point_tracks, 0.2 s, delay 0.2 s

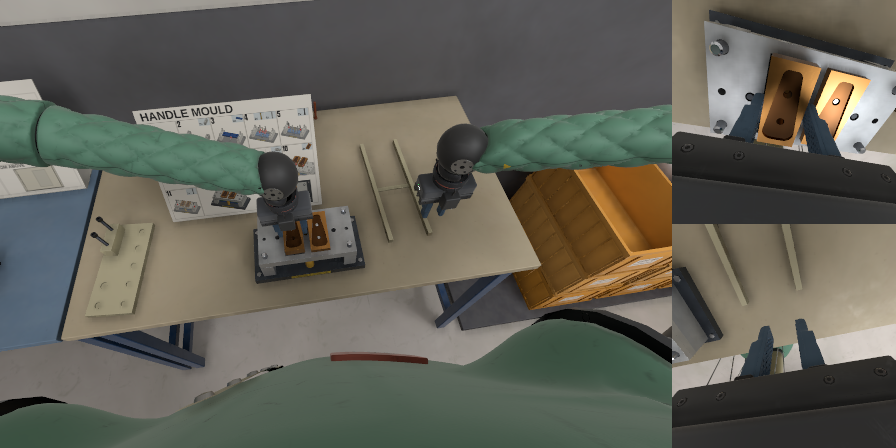R 225 -30 769, 0 49 87, 99 -13 7, 28. L -104 14 787, 4 49 87, 99 -16 4, 46. Base. Head -9 60. Camera 1654, 0 -50 -87
0: (446.9, 178.6, 0.665)
1: (421.9, 211.4, 0.767)
2: (441.7, 208.8, 0.771)
10: (282.1, 201.3, 0.682)
11: (304.9, 226.5, 0.788)
12: (277.5, 230.9, 0.785)
base: (0.000, 0.000, 0.000)
head: (-0.154, 1.041)

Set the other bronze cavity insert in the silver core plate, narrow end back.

0: (446.8, 178.7, 0.664)
1: (421.9, 211.4, 0.767)
2: (441.7, 208.8, 0.771)
10: (281.1, 202.8, 0.679)
11: (302.1, 228.3, 0.785)
12: (278.8, 232.1, 0.783)
head: (-0.153, 1.040)
